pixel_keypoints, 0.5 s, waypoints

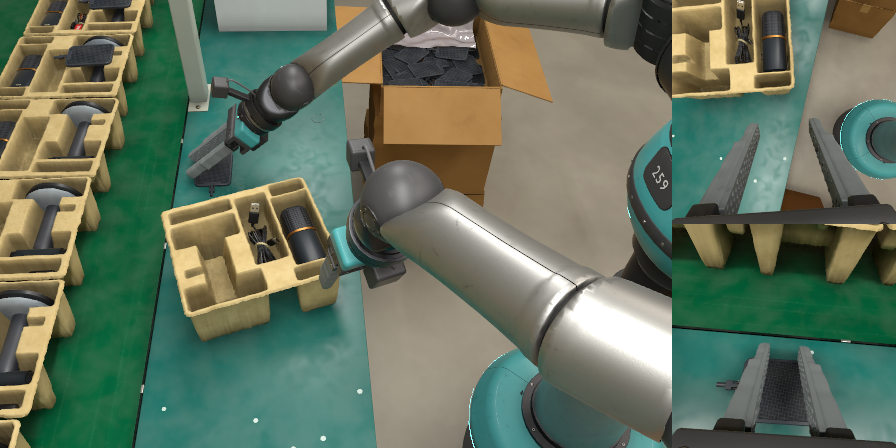R -237 -104 1070, -76 46 46, -5 -75 66, 30. L 19 55 728, -16 31 94, 93 -27 24, 52. Camera 759, 0 -65 -76

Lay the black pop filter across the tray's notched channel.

R411352501362424502364393502 L537524500
